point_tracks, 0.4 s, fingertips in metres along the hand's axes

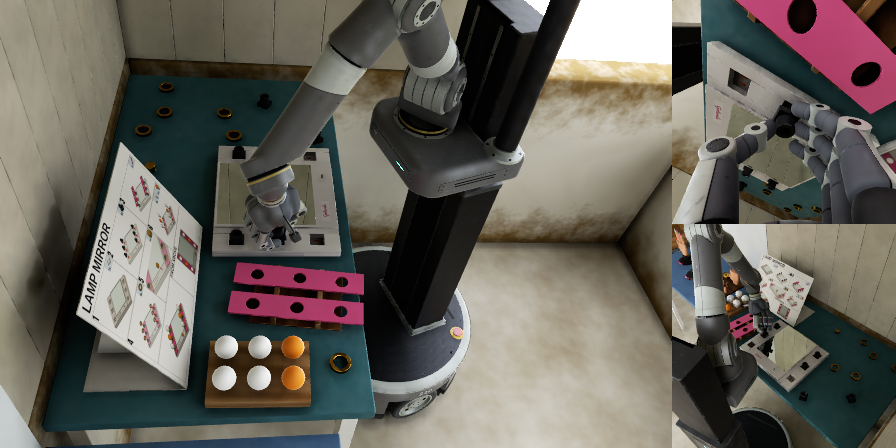R -134 7 1350, -2 38 93, -87 45 -20, 22, tips 0 -22 176, 30 18 177, 0 23 179, -30 19 177. Base. Camera 1923, 11 -67 -73
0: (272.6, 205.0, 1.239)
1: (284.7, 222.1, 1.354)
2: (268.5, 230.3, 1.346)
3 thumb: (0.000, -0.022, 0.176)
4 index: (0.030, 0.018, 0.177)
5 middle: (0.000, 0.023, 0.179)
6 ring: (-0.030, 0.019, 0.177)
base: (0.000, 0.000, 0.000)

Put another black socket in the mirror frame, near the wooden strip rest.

0: (274.1, 205.2, 1.241)
1: (282.1, 224.1, 1.355)
2: (271.7, 229.2, 1.349)
3 thumb: (0.000, -0.019, 0.175)
4 index: (0.030, 0.019, 0.178)
5 middle: (0.000, 0.016, 0.177)
6 ring: (-0.030, 0.021, 0.178)
